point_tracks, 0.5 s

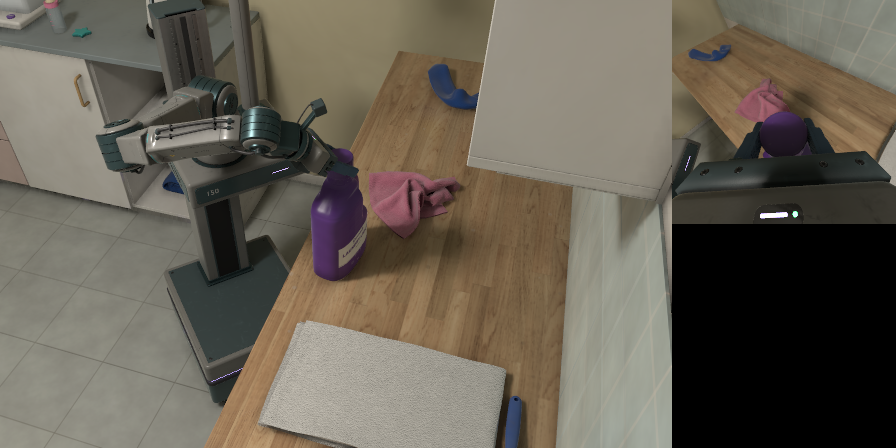R 17 -127 1308, 69 20 70, 47 61 -64, 56. Camera 1092, -1 -72 -69
0: (301.0, 145.1, 1.224)
1: (334.4, 151.9, 1.332)
2: (352.0, 171.8, 1.284)

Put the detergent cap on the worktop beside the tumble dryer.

0: (302.9, 129.6, 1.187)
1: (340.7, 140.3, 1.288)
2: (354.7, 158.3, 1.244)
